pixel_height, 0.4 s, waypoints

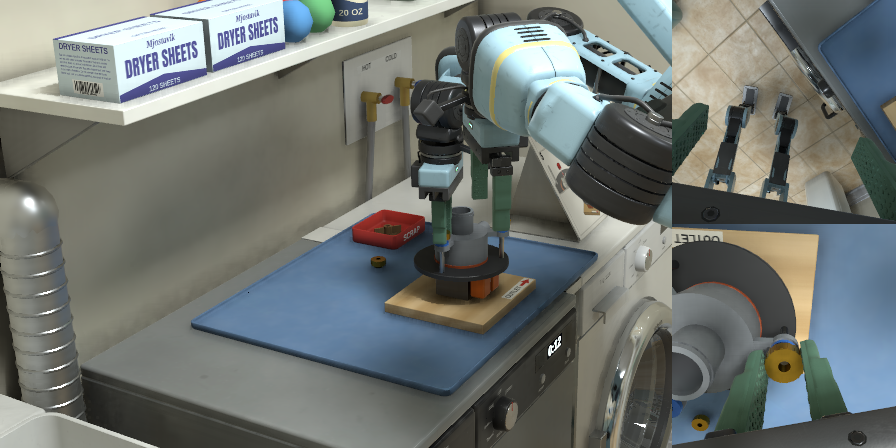R 139 641 1650, 0 100 0, -30 0 -95, 26. L 174 488 1344, 0 100 0, -10 0 100, 110. Base. Camera 794, -2 35 94, 100 5 0

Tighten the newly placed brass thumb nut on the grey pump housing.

R440231153500611500474 L489204306 B500500500
